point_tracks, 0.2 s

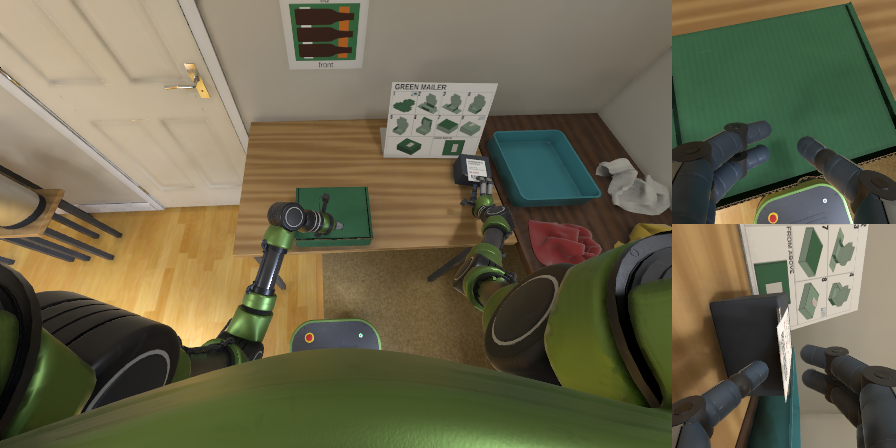R 568 -162 991, 15 -84 53, 3 -53 -85, 27, tips 0 -22 144, 12 22 146, -12 22 146. L -27 -9 840, 14 -4 99, 95 28 -13, 22, tips 0 20 145, 12 -19 146, -12 -19 146. Base. Camera 883, 2 -45 -89
0: (482.0, 206.5, 0.928)
1: (474.3, 186.3, 1.011)
2: (480.4, 178.5, 0.971)
3: (0.000, -0.022, 0.144)
4: (0.012, 0.022, 0.146)
5: (-0.012, 0.022, 0.146)
10: (320.0, 221.6, 0.722)
11: (333.1, 222.1, 0.838)
12: (321.3, 218.6, 0.843)
13: (0.000, 0.020, 0.145)
14: (0.012, -0.019, 0.146)
15: (-0.012, -0.019, 0.146)
base: (0.000, 0.000, 0.000)

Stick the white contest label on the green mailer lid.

0: (480.8, 202.9, 0.939)
1: (474.3, 182.0, 1.016)
2: (478.2, 176.8, 0.990)
3: (0.000, -0.011, 0.141)
4: (0.012, 0.013, 0.144)
5: (-0.012, 0.013, 0.144)
10: (319.7, 221.8, 0.721)
11: (332.9, 222.3, 0.837)
12: (321.0, 218.7, 0.843)
14: (0.012, -0.020, 0.146)
15: (-0.012, -0.020, 0.146)
